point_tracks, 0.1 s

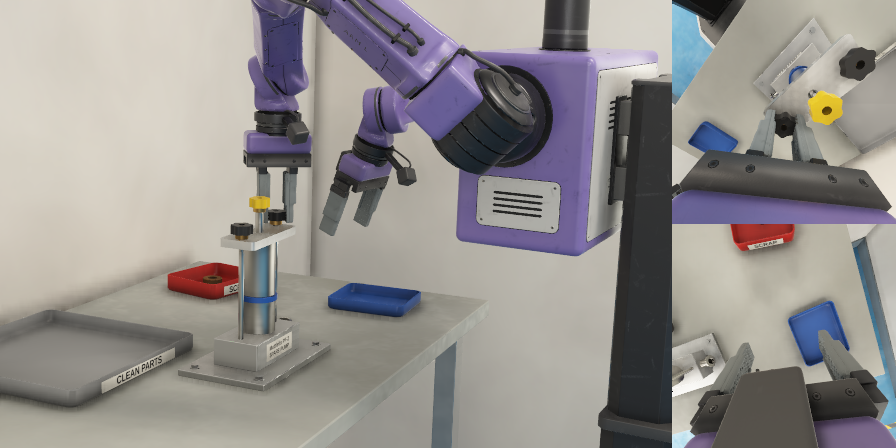R 17 -4 1909, -31 87 37, 56 -15 81, 94. L -90 -16 1672, -3 98 20, -98 1 -20, 26. Base. Camera 1348, 3 -98 -19
0: (367.9, 157.6, 1.864)
1: (326.0, 225.5, 1.863)
2: (363.2, 215.9, 1.956)
10: (276.5, 132.5, 1.649)
11: (259.6, 212.8, 1.667)
12: (290.3, 212.5, 1.677)
base: (0.000, 0.000, 0.000)

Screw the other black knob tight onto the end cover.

0: (368.1, 157.7, 1.864)
1: (326.3, 225.6, 1.863)
2: (363.5, 216.0, 1.956)
10: (276.8, 132.6, 1.649)
11: (269.5, 211.9, 1.677)
12: (281.5, 213.3, 1.669)
